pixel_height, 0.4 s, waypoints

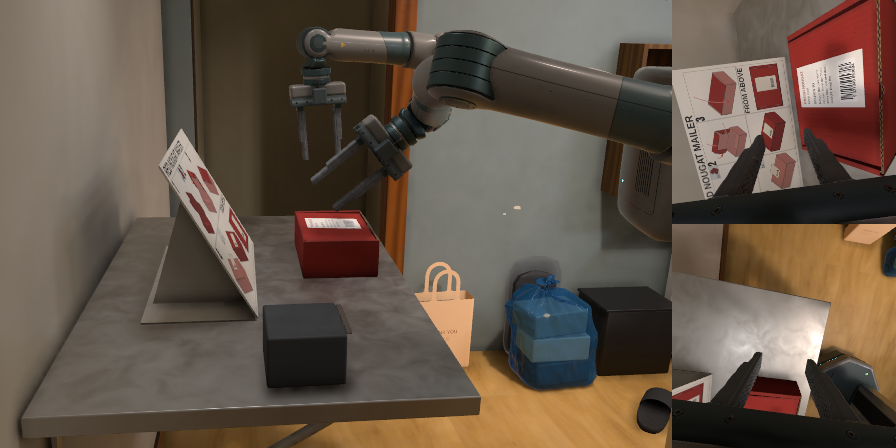R -28 279 1615, 9 100 1, 98 -9 16, 68. L -9 306 1321, -76 64 -9, 63 77 8, 60. Base. Camera 468, 1 27 96, 100 -2 0

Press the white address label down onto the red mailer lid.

R321152189500501500500 L342179200500499500500 B501500500
